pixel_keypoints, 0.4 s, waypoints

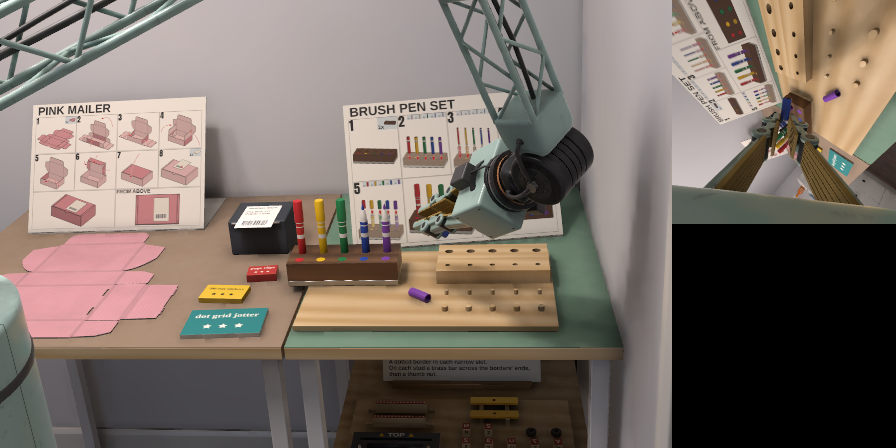R 160 -8 1524, -40 22 89, -34 87 -36, 16. Base. Camera 1519, -9 -92 -38

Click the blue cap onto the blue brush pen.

R599471513570460512563472518 B500500500
